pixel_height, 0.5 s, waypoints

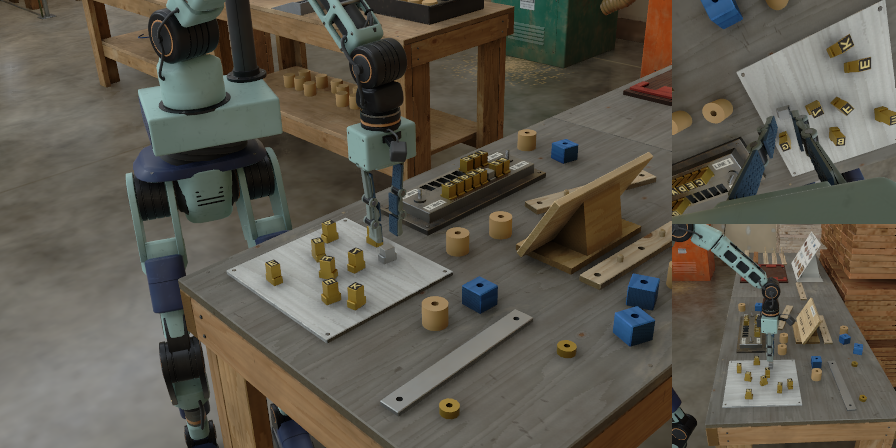R 39 637 1178, 0 100 0, -86 0 -51, 27. Base. Camera 704, -3 47 88, 100 7 0

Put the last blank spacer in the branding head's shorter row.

R385240037500500500500 B500500500
